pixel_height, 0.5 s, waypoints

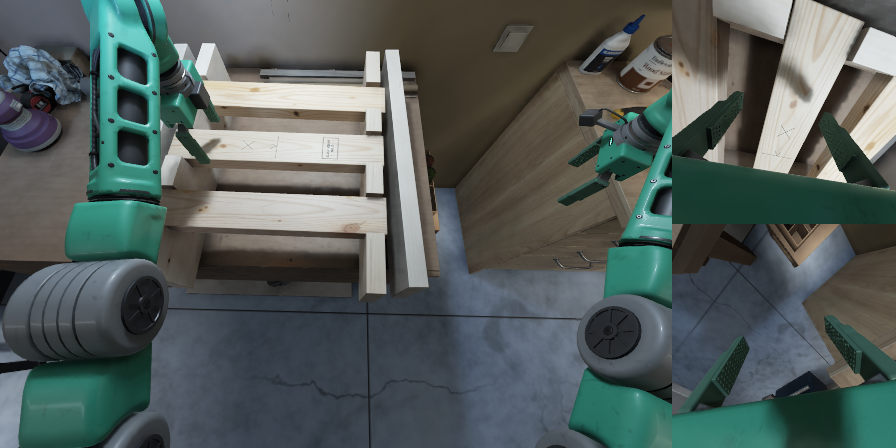R 526 497 303, 0 100 0, 49 0 87, 104. L -282 459 390, 0 100 0, 1 0 100, 104. Base. Camera 630, 0 93 37, 100 0 0

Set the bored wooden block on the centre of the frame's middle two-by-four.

R572179133500500500500 L207136172500500500500 B480411521
